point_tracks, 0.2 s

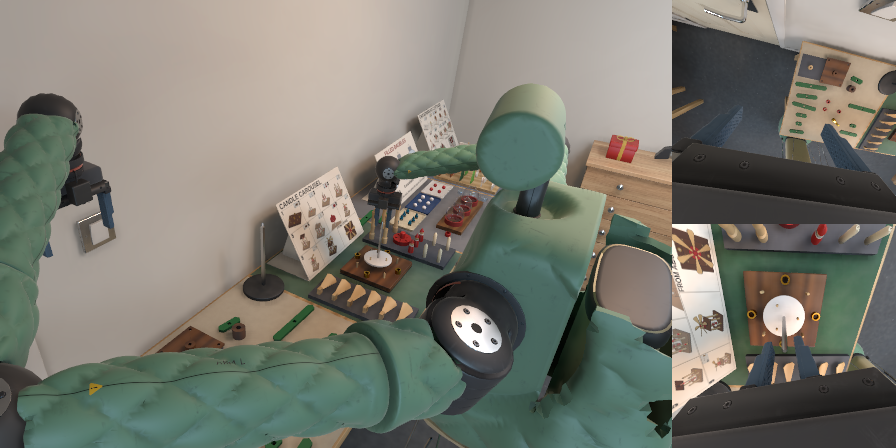R 164 -4 1702, -5 86 51, 96 18 -21, 28. L -462 19 858, -6 86 50, 52 -40 76, 110. Base. Camera 1051, 6 -86 -50
0: (384.7, 191.6, 1.642)
1: (374.5, 220.5, 1.707)
2: (387.8, 223.0, 1.697)
10: (62.4, 172.1, 0.798)
11: (109.1, 219.1, 0.907)
12: (41.9, 249.6, 0.809)
base: (0.000, 0.000, 0.000)

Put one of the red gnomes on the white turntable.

0: (385.6, 184.9, 1.629)
1: (375.3, 214.3, 1.695)
2: (388.7, 216.8, 1.685)
10: (62.2, 172.2, 0.797)
11: (109.0, 219.2, 0.906)
12: (41.8, 249.7, 0.808)
